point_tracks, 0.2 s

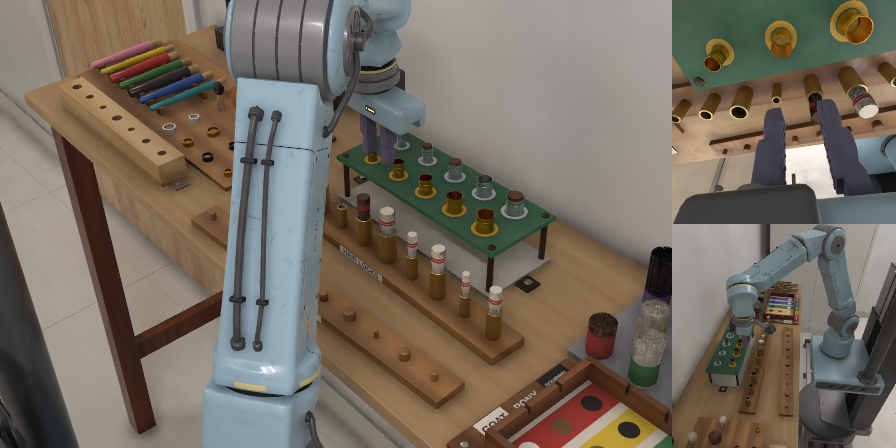R 46 -100 1186, 5 80 60, 62 44 -64, 23. Base. Camera 765, -5 -80 -60
0: (368.7, 57.5, 1.115)
1: (360.7, 137.0, 1.200)
2: (382.9, 150.3, 1.172)
base: (0.000, 0.000, 0.000)

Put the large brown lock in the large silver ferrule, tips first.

0: (356.9, 79.6, 1.101)
1: (349.5, 158.7, 1.187)
2: (371.8, 172.6, 1.159)
